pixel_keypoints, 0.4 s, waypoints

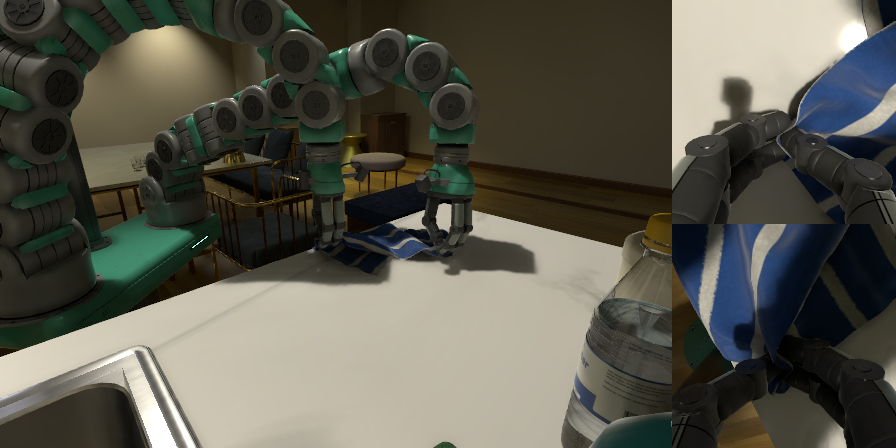R -17 27 677, 3 94 34, 40 30 -86, 0, tips 0 -9 145, 12 4 148, -12 7 146. L 197 38 662, -2 98 22, -57 -19 80, 0, tips 0 6 146, 12 -4 148, -12 -5 148. Camera 1211, -2 -94 -35

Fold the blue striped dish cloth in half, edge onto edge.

R488407476489501479493507479t500525486i500481488m500482491 L611432499t500474484i500522487m500521489
